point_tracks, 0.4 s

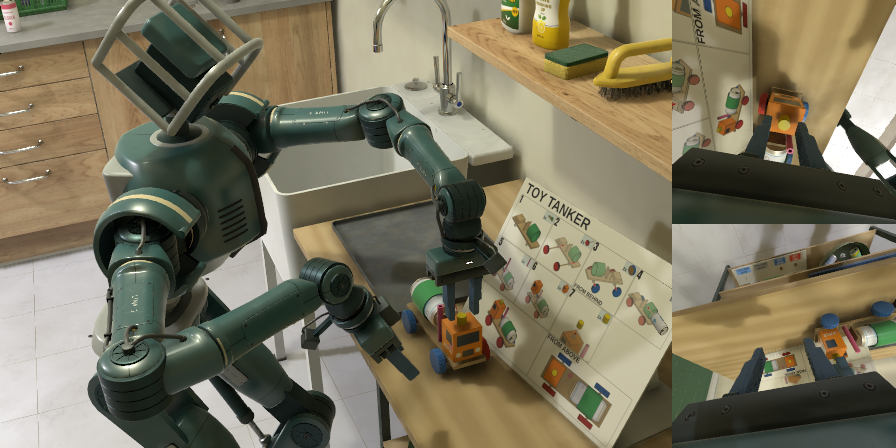R 103 210 1376, 56 62 55, -32 -45 83, 54. L 215 145 1512, 7 87 48, -95 21 -24, 34. Base. Camera 1005, -7 -87 -49
0: (359.0, 314.9, 1.310)
1: (410.5, 372.4, 1.345)
2: (392.5, 345.0, 1.407)
10: (461.0, 247.7, 1.453)
11: (446.8, 311.8, 1.505)
12: (475.4, 304.4, 1.518)
base: (0.000, 0.000, 0.000)

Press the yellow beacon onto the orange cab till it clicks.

0: (358.9, 315.0, 1.310)
1: (410.4, 372.5, 1.345)
2: (392.4, 345.0, 1.407)
10: (460.7, 214.5, 1.424)
11: (446.1, 281.0, 1.475)
12: (475.4, 273.7, 1.488)
